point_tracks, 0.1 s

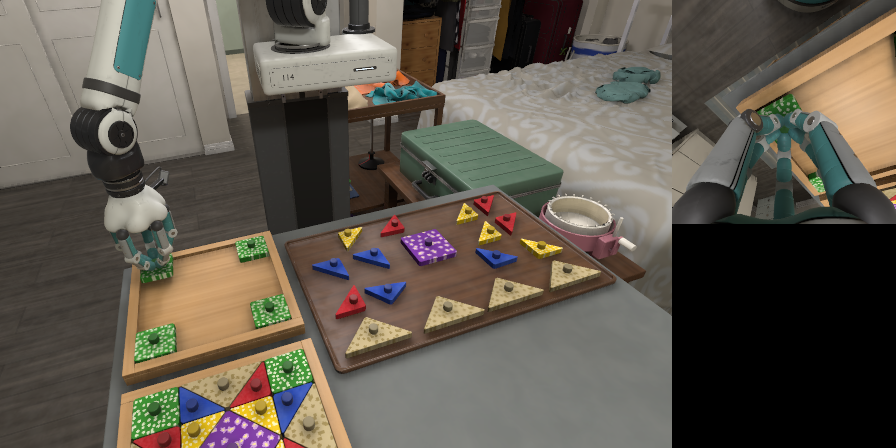R -339 64 765, 4 82 58, 42 51 -75, 10, tips 0 -13 146, 12 -4 147, 8 11 147, -7 11 147, -12 -4 147. Base. Camera 537, -4 -82 -58
0: (131.9, 203.1, 0.696)
1: (151.9, 253.1, 0.776)
2: (153.3, 262.4, 0.753)
3: (0.000, -0.013, 0.146)
4: (0.012, -0.004, 0.147)
5: (0.008, 0.011, 0.147)
6: (-0.007, 0.011, 0.147)
7: (-0.012, -0.004, 0.147)
base: (0.000, 0.000, 0.000)

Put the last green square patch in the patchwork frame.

0: (132.0, 206.3, 0.701)
1: (152.1, 257.2, 0.777)
2: (153.0, 263.4, 0.762)
3: (0.000, -0.009, 0.144)
4: (0.005, -0.003, 0.143)
5: (0.005, 0.006, 0.143)
6: (-0.004, 0.007, 0.144)
7: (-0.005, -0.002, 0.143)
